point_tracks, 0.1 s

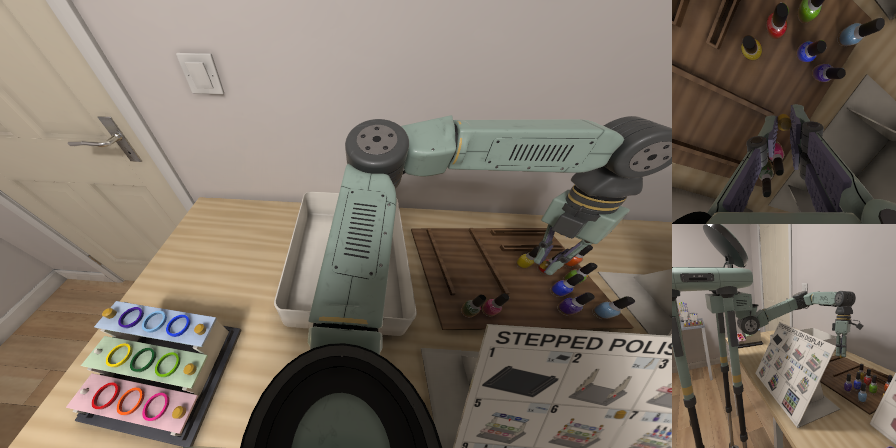R 455 77 477, 13 76 63, 49 51 -71, 14. Base. Camera 1346, 0 -68 -73
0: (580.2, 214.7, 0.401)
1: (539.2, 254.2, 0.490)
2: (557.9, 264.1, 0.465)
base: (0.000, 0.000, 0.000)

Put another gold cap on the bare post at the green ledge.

0: (581.9, 215.0, 0.399)
1: (544.0, 256.5, 0.482)
2: (555.1, 262.4, 0.468)
base: (-0.037, -0.016, 0.070)
